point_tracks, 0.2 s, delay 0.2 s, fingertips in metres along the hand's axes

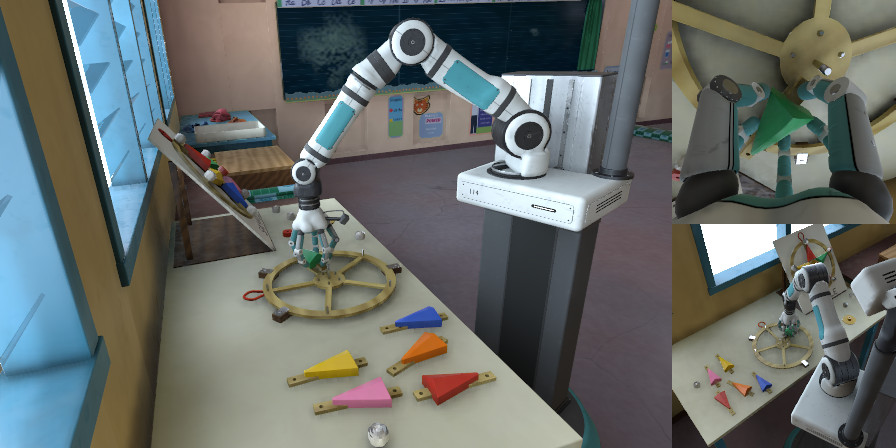R -60 95 1255, 8 94 33, -95 17 -26, 62, tips 0 -39 147, 37 -12 147, 23 31 147, -23 32 147, -38 -13 147. Base. Camera 610, -5 -93 -37
0: (309.7, 216.3, 1.216)
1: (327.8, 253.5, 1.266)
2: (299.9, 259.0, 1.244)
3 thumb: (0.000, -0.039, 0.147)
4 index: (0.037, -0.012, 0.147)
5 middle: (0.023, 0.031, 0.147)
6 ring: (-0.023, 0.032, 0.147)
7 little: (-0.038, -0.013, 0.147)
base: (0.000, 0.000, 0.000)

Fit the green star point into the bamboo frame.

0: (310.5, 220.5, 1.218)
1: (328.2, 257.5, 1.268)
2: (300.8, 263.0, 1.247)
5 middle: (0.022, 0.031, 0.147)
6 ring: (-0.023, 0.031, 0.147)
7 little: (-0.038, -0.012, 0.147)
